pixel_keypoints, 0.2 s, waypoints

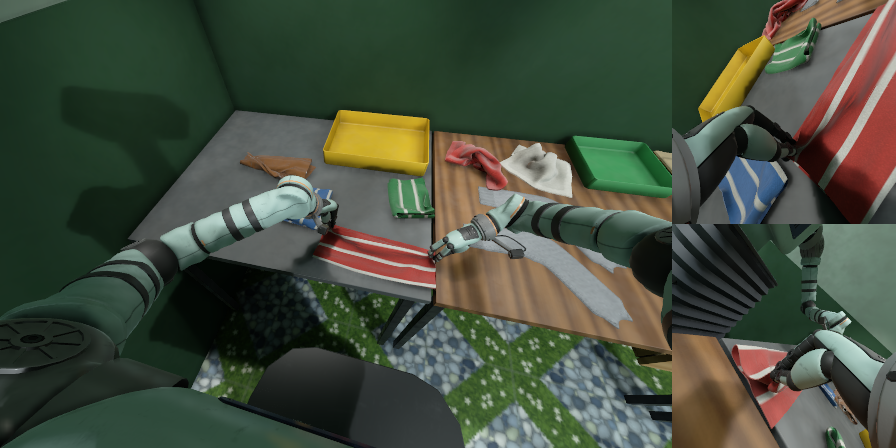R 252 86 618, -44 61 66, -87 -9 -49, 0, tips 10 36 104, 17 33 102, 2 42 107. L -20 4 689, 1 65 76, -59 62 -52, 0, tips 14 -37 105, 19 -46 107, 4 -35 102. Base. Head 14 49. Camera 1382, -3 -58 -81

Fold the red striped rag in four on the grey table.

R635506508600548507595548507t507531481i497484489m503485491 L491454510491504507495498507t504466479i497528485m501505497 B500500500 E499500
